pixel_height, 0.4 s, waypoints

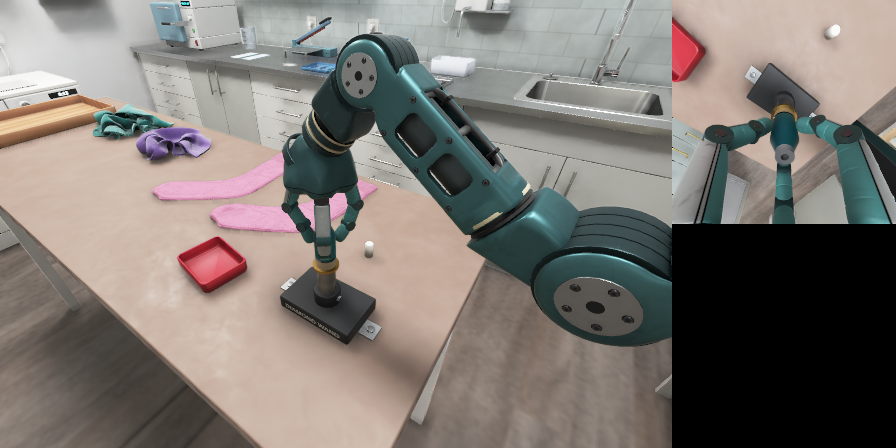R -22 304 374, 1 100 0, 89 -1 -46, 33, tips 0 -24 153, 22 13 152, -21 12 153. Base. Camera 460, -1 60 80, 100 2 0

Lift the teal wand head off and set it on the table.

R324237157500483500481t500504500i495497499m506496499
